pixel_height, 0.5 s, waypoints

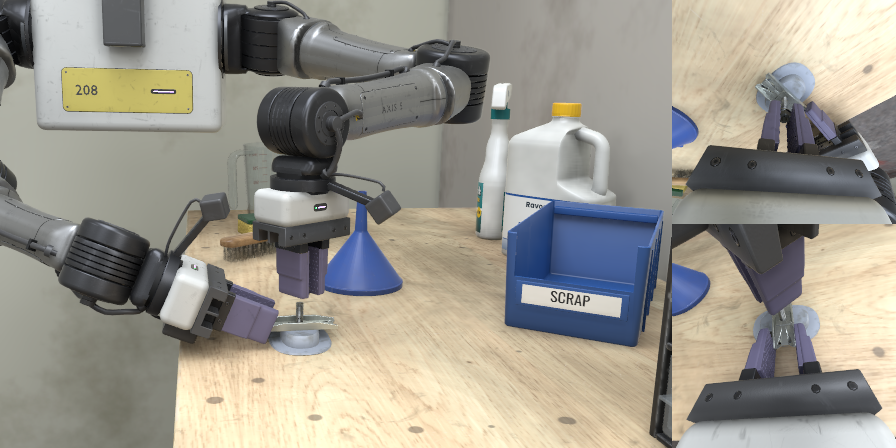R -77 251 748, 90 39 18, 20 0 -98, 27. L -32 212 756, 0 100 0, -70 0 -71, 13. Camera 277, 0 19 98, 100 -2 0

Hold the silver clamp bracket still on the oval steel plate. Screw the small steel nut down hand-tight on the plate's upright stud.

R259317026500500500495 L299286060500500500496
